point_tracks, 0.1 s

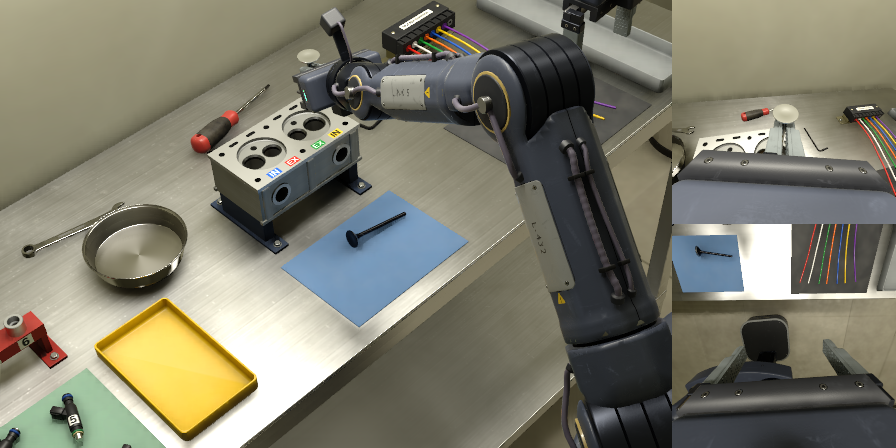R 327 -221 1278, 6 72 70, 67 -55 50, 110. L -34 -212 1435, -41 -23 88, 88 -38 30, 5. Base. Camera 1050, -6 -71 -70
0: (607.9, -39.7, 1.194)
1: (567.2, 70.7, 1.245)
2: (623.7, 22.9, 1.310)
10: (346.6, 81.2, 1.329)
11: (318.8, 68.9, 1.438)
12: (303.3, 74.7, 1.431)
base: (0.000, 0.000, 0.000)

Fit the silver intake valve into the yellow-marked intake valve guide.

10: (346.5, 89.0, 1.338)
11: (317.6, 76.8, 1.447)
12: (304.9, 81.6, 1.441)
